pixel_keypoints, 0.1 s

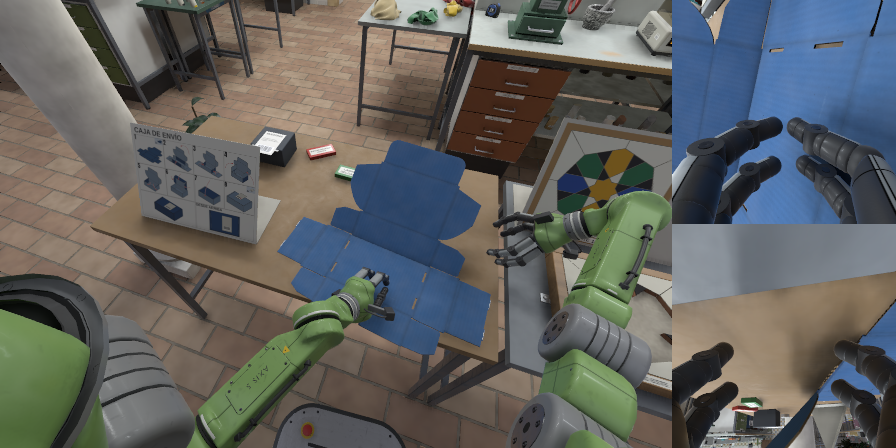R 418 46 744, -57 26 78, -46 69 -56, 80, tips 18 -48 147, 18 48 146, -18 48 147, -18 -48 146. L 102 148 709, 53 -11 84, -10 97 20, 3, tips 18 9 146, 18 -9 147, -18 -9 147, -18 19 149. Base. Camera 684, 0 -62 -78

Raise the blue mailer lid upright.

R700500564651493547645529557t500500500i500500500m500500500r500500500 L517618530539601528540584526t500500500i500500500m500500500r500508502 B500500500
